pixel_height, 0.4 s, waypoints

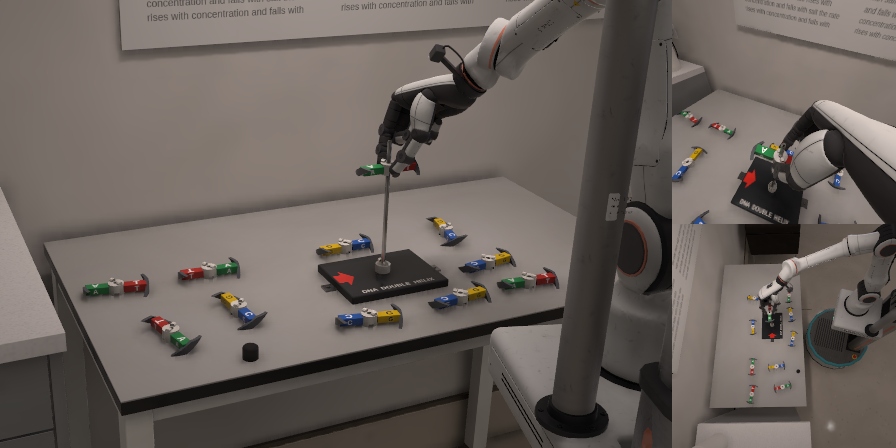R 115 561 1646, -38 91 -19, -45 -1 89, 11, tips 21 44 176, 22 89 178, 9 64 89, -15 62 79, -31 60 72. Camera 794, 1 38 92, 100 -3 0

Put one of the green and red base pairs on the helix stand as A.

R387209139500500500489t502515496i503486495m500500500r500500500l501500500
